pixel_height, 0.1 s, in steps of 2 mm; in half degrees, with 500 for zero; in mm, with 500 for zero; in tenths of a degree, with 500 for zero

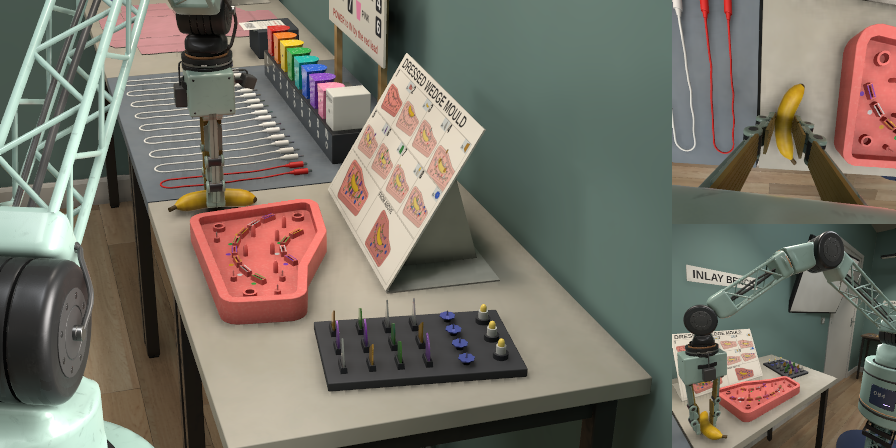R -226 819 1907, 0 100 0, 21 0 -98, 34. Base. Camera 1653, 0 42 91, 100 0 0

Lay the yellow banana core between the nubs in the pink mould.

R213184422500500500466 B500500500
